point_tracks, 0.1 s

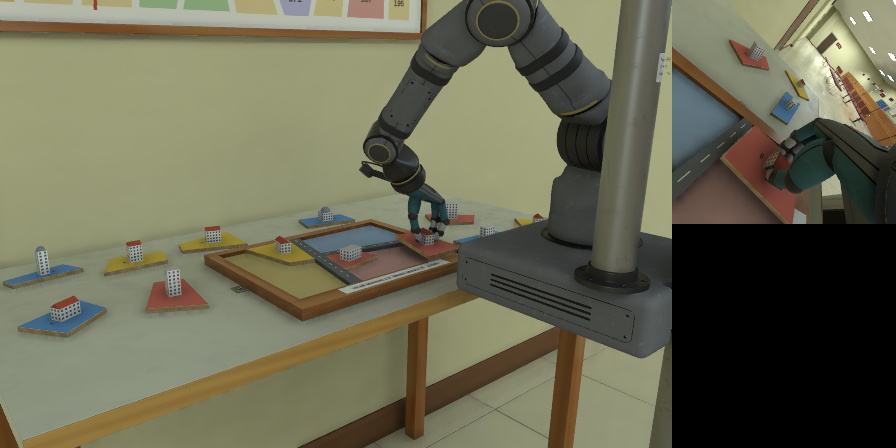R 173 21 1154, 0 96 26, 89 -12 45, 17, tips 13 24 104, 17 53 105, 3 53 105. Base. Camera 378, 0 -96 -27
0: (427.2, 172.3, 1.123)
1: (416.9, 235.0, 1.146)
2: (432.5, 232.5, 1.163)
3: (0.013, 0.024, 0.104)
4: (0.017, 0.053, 0.105)
5: (0.003, 0.053, 0.105)
base: (0.000, 0.000, 0.000)

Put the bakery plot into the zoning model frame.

0: (423.3, 173.7, 1.131)
1: (419.2, 236.4, 1.151)
2: (428.6, 234.8, 1.161)
3: (0.013, 0.028, 0.104)
4: (0.017, 0.051, 0.105)
5: (0.003, 0.052, 0.105)
